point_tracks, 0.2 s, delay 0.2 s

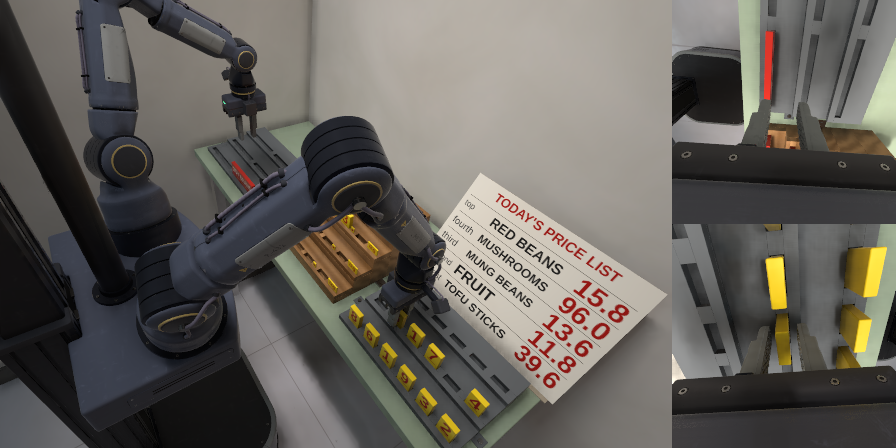R 139 205 856, -8 74 67, -82 33 -46, 27. L -260 -263 1126, -8 74 67, 82 -33 46, 27. Base. Camera 737, 8 -74 -67
0: (408.7, 280.6, 0.776)
1: (405.6, 310.6, 0.867)
2: (389.7, 320.1, 0.845)
10: (242.7, 93.3, 1.045)
11: (253.6, 131.1, 1.136)
12: (238.6, 134.7, 1.115)
base: (0.000, 0.000, 0.000)

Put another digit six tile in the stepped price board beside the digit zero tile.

0: (408.7, 280.6, 0.776)
1: (401.1, 313.2, 0.860)
2: (394.3, 317.3, 0.851)
10: (242.7, 93.3, 1.045)
11: (253.7, 131.1, 1.136)
12: (238.6, 134.7, 1.115)
